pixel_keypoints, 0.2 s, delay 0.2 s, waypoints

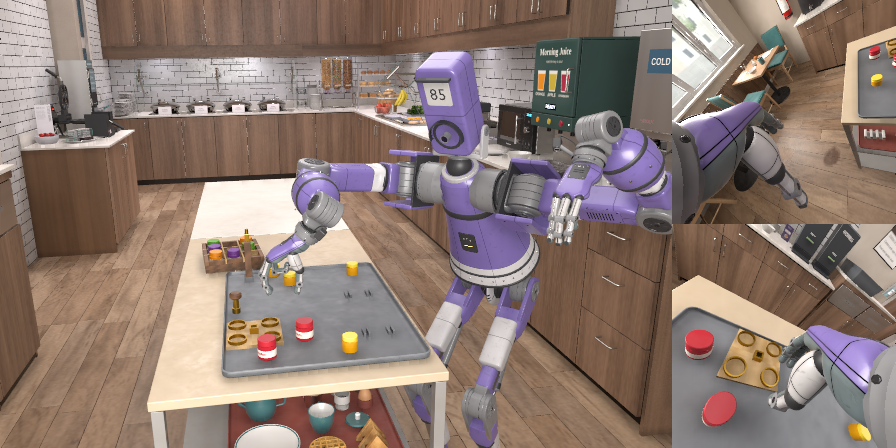R -128 157 1399, 1 96 27, -100 -1 9, 51, tips 15 14 125, 24 80 125, 6 81 126, -10 40 66. L 462 14 1165, 2 96 27, 65 -21 73, 96, tips 15 12 123, 21 -106 124, 4 -106 125, -13 -107 122. Base. Camera 632, -2 -96 -27

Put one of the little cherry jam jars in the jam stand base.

R466543463483616465450615463t500500500i500500500m500500500r500501499 L731422500 B500500500
